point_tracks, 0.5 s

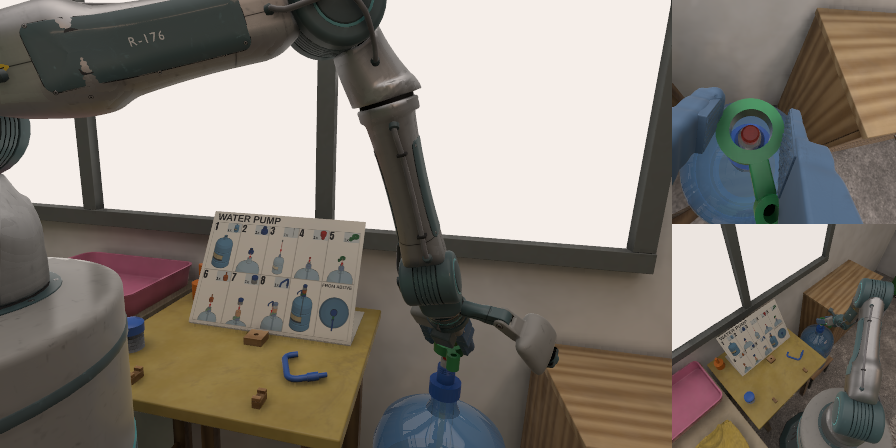R 239 224 741, 42 59 69, 79 14 -60, 52. Base. Camera 465, 3 -98 -21
0: (449.2, 315.8, 0.658)
1: (444.9, 337.2, 0.763)
2: (483.0, 349.6, 0.720)
base: (0.000, 0.000, 0.000)

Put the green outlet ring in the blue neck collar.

0: (448.6, 323.2, 0.661)
1: (445.5, 343.9, 0.764)
2: (480.5, 355.6, 0.725)
